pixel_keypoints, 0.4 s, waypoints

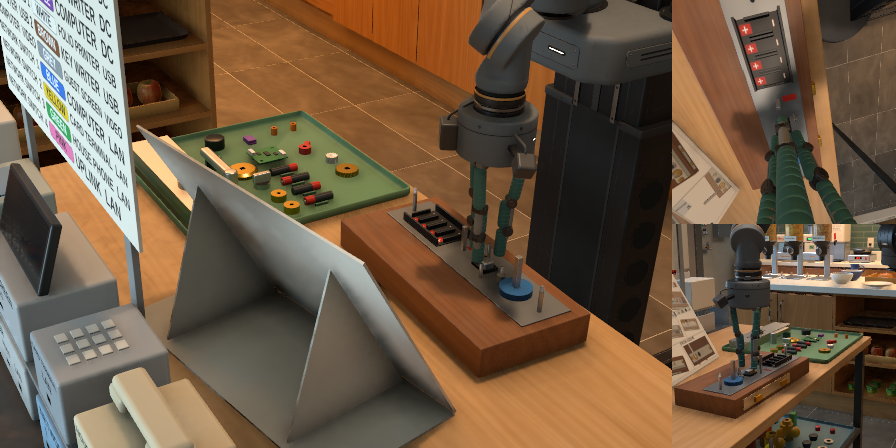R 200 29 1315, -1 88 48, 54 -40 74, 25. Camera 1567, 1 -87 -49

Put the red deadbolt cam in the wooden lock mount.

R636346514621478513635459513
